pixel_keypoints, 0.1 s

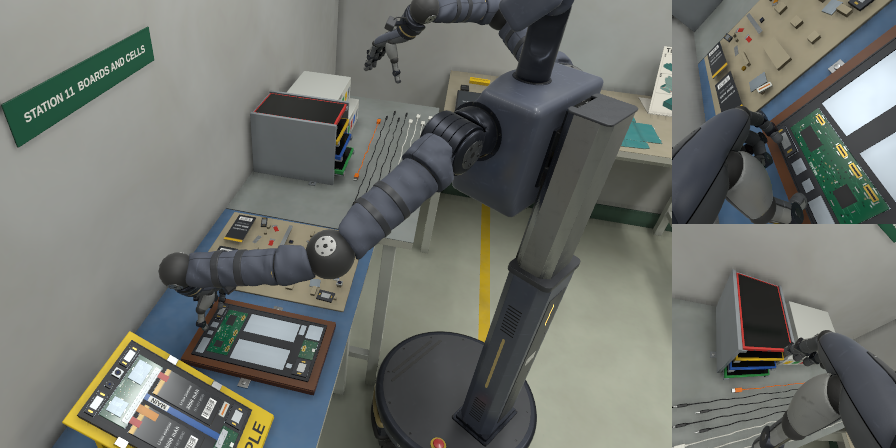R 132 -429 1437, -4 79 61, -67 -47 57, 96, tips 15 -12 123, 21 106 124, 4 106 125, -13 107 122, -28 104 102. L -290 217 1194, -7 87 49, -25 46 -85, 43, tips 15 -7 119, 15 -87 121, 6 -43 74, -10 -41 66, -21 -39 59. Base. Camera 957, 5 -79 -61

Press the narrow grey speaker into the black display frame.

R550209500 L374577503370653499383626504t500500500i500500500m500500500l500500500 B500500500
